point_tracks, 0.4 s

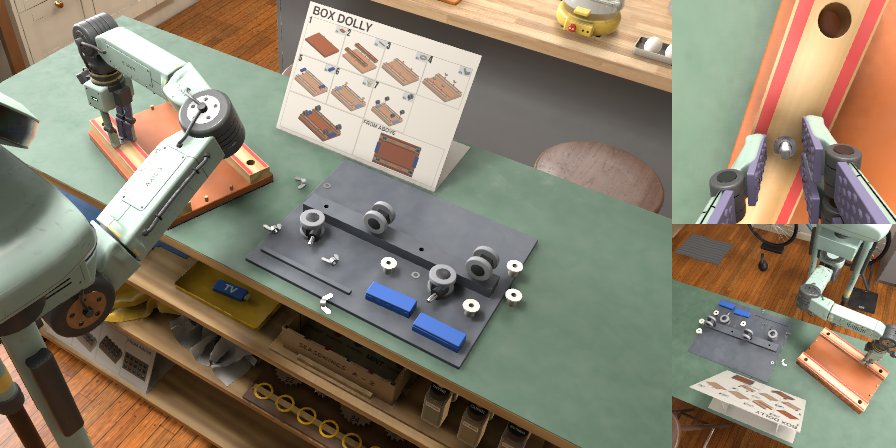R -472 -193 1550, -3 72 70, 54 -58 61, 23. Base. Camera 1894, 2 -72 -69
0: (108.8, 88.3, 1.466)
1: (112.3, 139.8, 1.537)
2: (126.7, 130.0, 1.563)
base: (0.000, 0.000, 0.000)

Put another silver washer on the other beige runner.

0: (112.5, 81.1, 1.443)
1: (114.9, 134.8, 1.511)
2: (131.5, 122.8, 1.543)
